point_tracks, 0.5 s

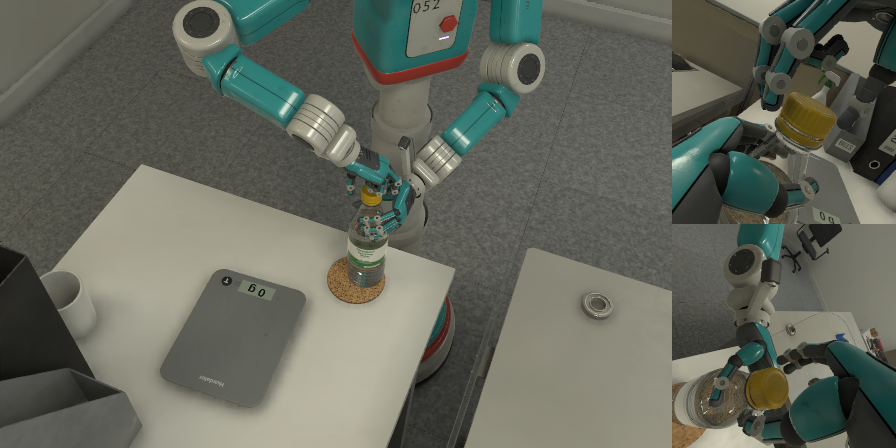R 52 -51 1040, 0 64 77, 100 -3 3, 46, tips 10 3 82, 16 59 83, 4 59 83, -6 26 43, -14 26 39. L 39 -15 1077, -97 25 1, -19 -75 63, 24, tips 12 -12 82, 14 -44 82, 3 -49 83, -8 -56 81, -18 -63 70. Camera 1732, 0 -64 -77
0: (373.3, 128.9, 0.947)
1: (347.5, 189.2, 1.039)
2: (391.9, 188.1, 1.041)
3: (0.010, 0.003, 0.082)
4: (0.016, 0.059, 0.083)
5: (0.004, 0.059, 0.083)
6: (-0.006, 0.026, 0.043)
7: (-0.014, 0.026, 0.039)
10: (436.2, 193.9, 1.075)
11: (357.5, 202.7, 1.090)
12: (363.5, 224.1, 1.063)
13: (0.012, -0.012, 0.082)
14: (0.014, -0.044, 0.082)
15: (0.003, -0.049, 0.083)
16: (-0.008, -0.056, 0.081)
17: (-0.018, -0.063, 0.070)

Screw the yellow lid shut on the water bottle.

0: (373.5, 130.3, 0.950)
1: (347.8, 190.4, 1.042)
2: (391.8, 189.3, 1.043)
4: (0.016, 0.060, 0.083)
6: (-0.006, 0.026, 0.044)
10: (436.0, 194.8, 1.080)
11: (358.7, 207.1, 1.090)
12: (362.6, 221.2, 1.072)
13: (0.012, -0.027, 0.078)
14: (0.014, -0.039, 0.081)
15: (0.003, -0.044, 0.081)
16: (-0.008, -0.052, 0.080)
17: (-0.019, -0.056, 0.072)
